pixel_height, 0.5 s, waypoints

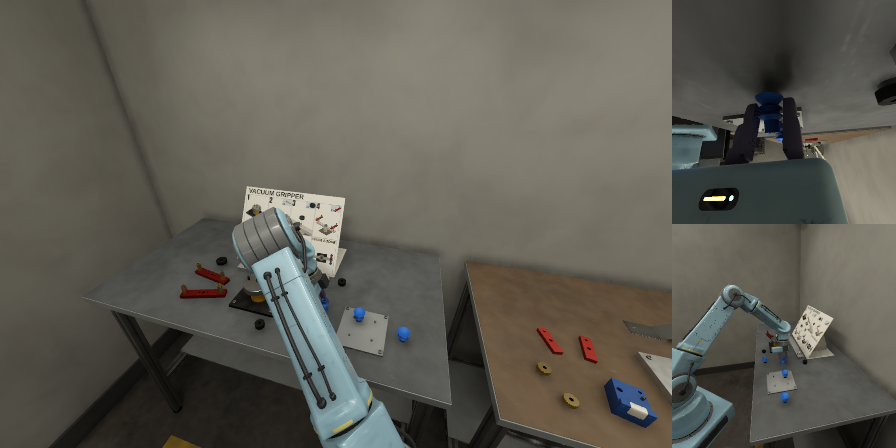R -36 635 606, 40 91 -14, 27 3 96, 27. Base. Camera 664, 0 50 87, 100 0 0

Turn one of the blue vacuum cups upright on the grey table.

R322296032508493569498 B500500500
